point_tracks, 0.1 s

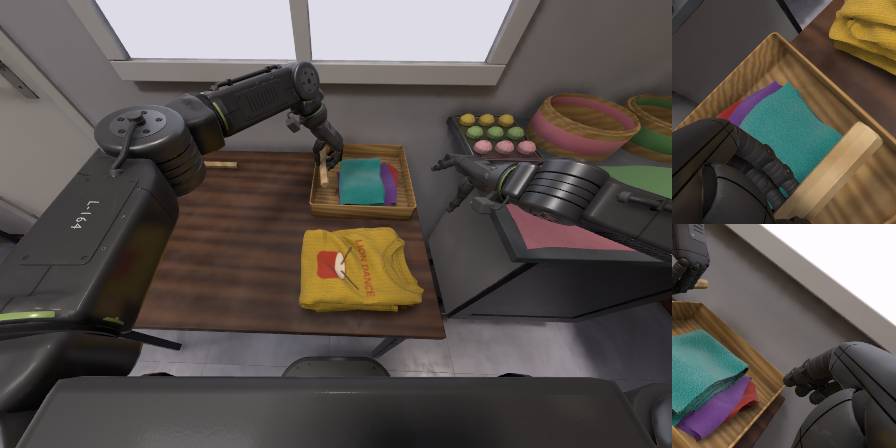R 231 -79 482, -20 30 93, -17 -95 27, 81, tips 12 -10 103, 18 88 105, 3 89 106, -11 90 102, -24 88 86. L -31 -161 603, -26 56 79, -96 -18 -19, 14, tips 13 -24 104, 18 -52 106, 3 -51 106, -11 -49 102, -23 -47 92. Base. Head 0 54. Camera 1278, 0 -59 -81
0: (489.4, 153.3, 0.370)
1: (449.7, 207.9, 0.468)
2: (435.8, 165.5, 0.495)
3: (0.012, -0.010, 0.103)
4: (0.018, 0.088, 0.105)
5: (0.003, 0.089, 0.106)
6: (-0.011, 0.090, 0.102)
7: (-0.024, 0.088, 0.086)
10: (335.2, 122.7, 0.508)
11: (317.3, 161.8, 0.600)
12: (329.7, 164.8, 0.606)
13: (0.013, -0.024, 0.104)
14: (0.018, -0.052, 0.106)
15: (0.003, -0.051, 0.106)
16: (-0.011, -0.049, 0.102)
17: (-0.023, -0.047, 0.092)
base: (0.000, 0.000, 0.000)
head: (0.002, 0.941)

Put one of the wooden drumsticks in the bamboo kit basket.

0: (487.2, 156.5, 0.375)
1: (448.4, 209.8, 0.474)
2: (434.7, 167.7, 0.500)
3: (0.012, -0.010, 0.104)
4: (0.018, 0.089, 0.104)
5: (0.003, 0.090, 0.106)
6: (-0.011, 0.089, 0.102)
10: (335.3, 125.4, 0.513)
11: (320.1, 164.3, 0.606)
12: (327.2, 166.0, 0.610)
13: (0.015, -0.053, 0.092)
14: (0.017, -0.035, 0.100)
15: (0.003, -0.043, 0.103)
16: (-0.010, -0.044, 0.100)
head: (0.004, 0.940)
